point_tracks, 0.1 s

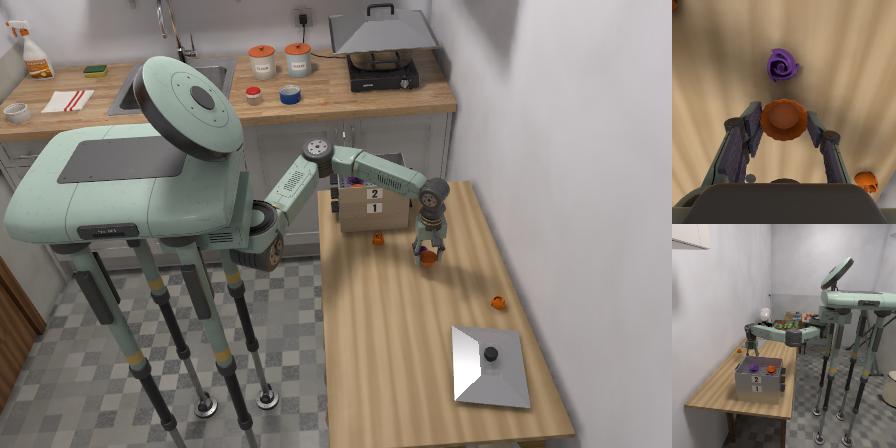R 284 100 1586, 5 75 66, 100 -7 1, 56. Base. Camera 1311, -4 -75 -66
0: (430.0, 226.3, 1.507)
1: (414.9, 256.2, 1.585)
2: (439.3, 254.4, 1.586)
base: (0.000, 0.000, 0.000)

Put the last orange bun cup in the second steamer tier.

0: (428.6, 210.1, 1.489)
1: (413.6, 241.1, 1.568)
2: (437.7, 239.5, 1.568)
